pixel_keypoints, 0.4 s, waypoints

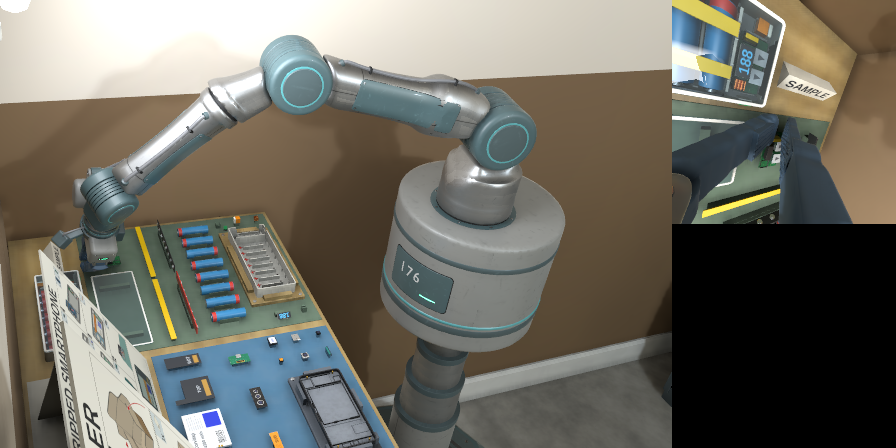R -484 67 1483, -40 46 79, -26 -89 38, 9. Base. Camera 958, 13 -82 -55

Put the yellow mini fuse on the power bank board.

R263508500255561499253537501 B500500500
